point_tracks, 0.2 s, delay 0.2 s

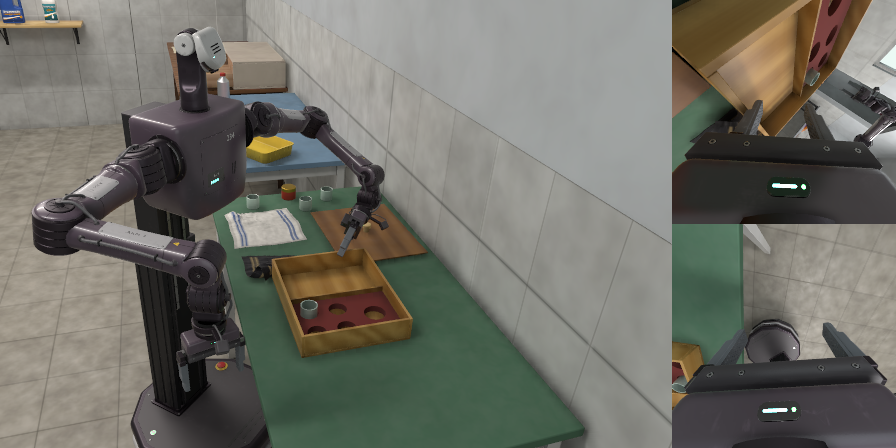R -263 323 1200, -5 88 48, -84 22 -49, 110. L 22 80 1791, -43 81 -41, 13 -39 -91, 60. Base. Camera 1027, 5 -88 -48
0: (209.1, 329.5, 1.142)
1: (240.6, 362.9, 1.232)
2: (183.0, 384.3, 1.168)
10: (357.3, 217.9, 1.839)
11: (343.5, 243.5, 1.754)
12: (340.0, 252.2, 1.827)
base: (0.000, 0.000, 0.000)

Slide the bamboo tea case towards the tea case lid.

0: (208.8, 328.6, 1.143)
1: (240.4, 362.0, 1.232)
2: (182.7, 383.4, 1.169)
10: (357.0, 195.1, 1.903)
11: (338.9, 219.6, 1.832)
12: (345.2, 230.3, 1.900)
